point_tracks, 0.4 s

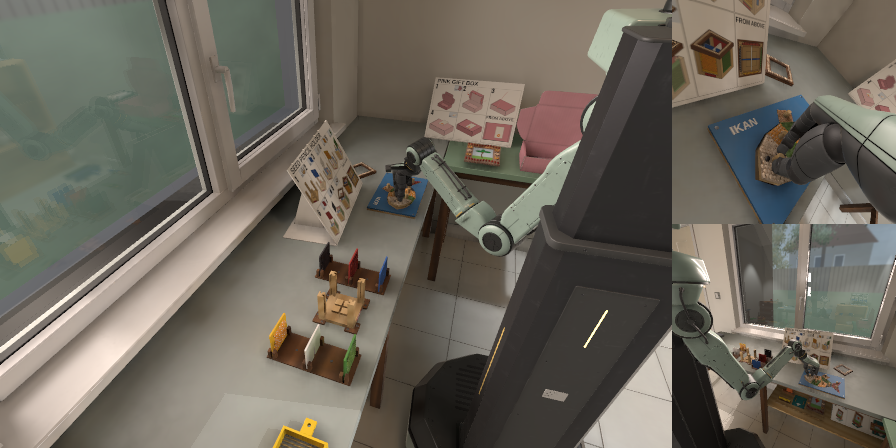R 235 -108 1375, 2 81 58, -10 -58 81, 0, tips 19 43 149, 22 71 151, 8 53 83, -13 49 74. Base. Camera 779, -2 -81 -59
0: (400.8, 164.9, 1.304)
1: (398.8, 195.4, 1.367)
2: (397.5, 192.6, 1.383)
3: (0.019, 0.043, 0.149)
4: (0.022, 0.071, 0.151)
5: (0.008, 0.053, 0.083)
6: (-0.013, 0.049, 0.074)
base: (0.000, 0.000, 0.000)

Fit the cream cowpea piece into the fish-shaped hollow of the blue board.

0: (400.1, 166.6, 1.311)
1: (398.0, 196.9, 1.373)
2: (396.9, 194.1, 1.390)
3: (0.020, 0.048, 0.148)
4: (0.022, 0.065, 0.149)
5: (0.008, 0.052, 0.083)
6: (-0.013, 0.049, 0.075)
